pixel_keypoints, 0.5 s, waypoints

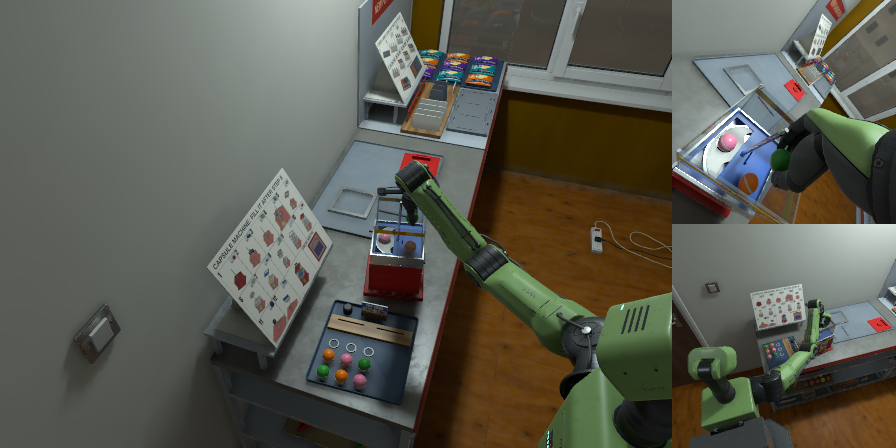R 222 -20 1392, 17 80 57, 13 -59 79, 30, tips 14 24 124, 24 69 125, 7 69 125, -10 43 56. Base. Camera 1210, -2 -74 -67

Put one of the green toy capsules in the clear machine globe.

R569444524573504518573490519t500499500i500501500m500501500
